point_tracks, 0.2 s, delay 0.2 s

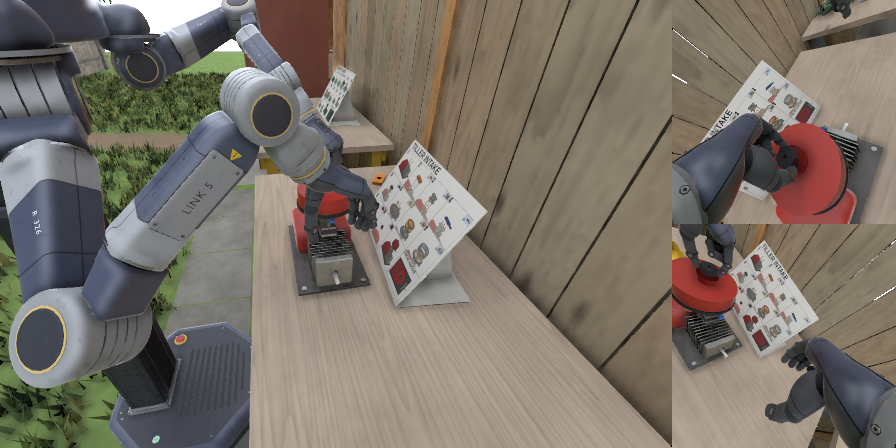R -1 5 495, -2 83 56, 80 -33 51, 68, tips 15 5 124, 21 88 125, 4 88 125, -13 89 121, -28 91 109. L -28 -126 769, -2 83 56, -93 -22 30, 16, tips 15 -25 124, 15 -69 125, 7 -43 71, -10 -41 63, -21 -39 57. Base. Camera 606, 1 -83 -56
0: (335.4, 157.2, 0.428)
1: (311.9, 235.5, 0.473)
2: (354.4, 217.8, 0.517)
3: (0.015, 0.005, 0.124)
4: (0.021, 0.088, 0.125)
5: (0.004, 0.088, 0.125)
6: (-0.013, 0.089, 0.121)
7: (-0.028, 0.091, 0.109)
10: (324.2, 126.8, 0.702)
11: (317.9, 172.7, 0.775)
12: (330.7, 175.1, 0.764)
13: (0.015, -0.025, 0.124)
14: (0.015, -0.069, 0.125)
15: (0.007, -0.043, 0.071)
16: (-0.010, -0.041, 0.063)
17: (-0.021, -0.039, 0.057)
base: (0.000, 0.000, 0.000)

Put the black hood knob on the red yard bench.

0: (335.4, 157.3, 0.428)
1: (311.9, 235.6, 0.473)
2: (354.4, 217.9, 0.517)
4: (0.021, 0.087, 0.125)
10: (324.2, 127.0, 0.703)
11: (320.8, 174.7, 0.766)
12: (328.4, 173.5, 0.773)
13: (0.017, -0.040, 0.120)
14: (0.017, -0.052, 0.120)
15: (0.007, -0.043, 0.067)
16: (-0.010, -0.040, 0.059)
17: (-0.021, -0.039, 0.055)
